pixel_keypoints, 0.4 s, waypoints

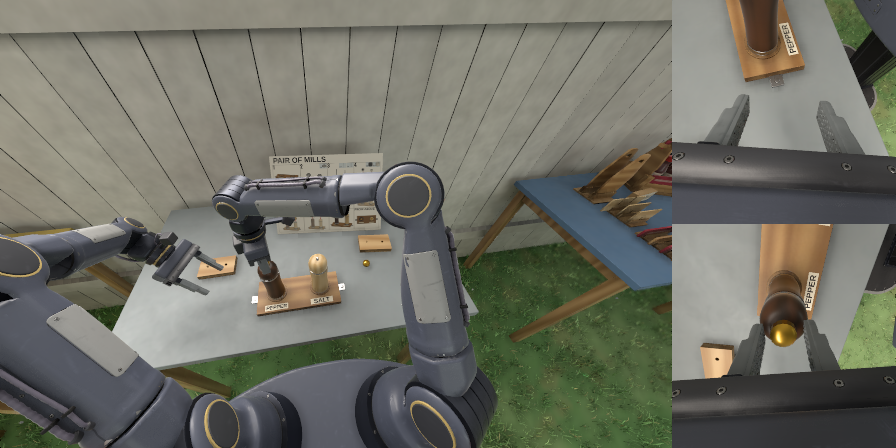R -190 102 596, 0 68 73, 37 68 -63, 38. L -352 155 632, 70 57 43, -17 72 -67, 67. Base. Camera 697, 0 -68 -73

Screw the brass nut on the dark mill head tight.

R416512500419551481438561520 L332548500367601500383561500 B500500500
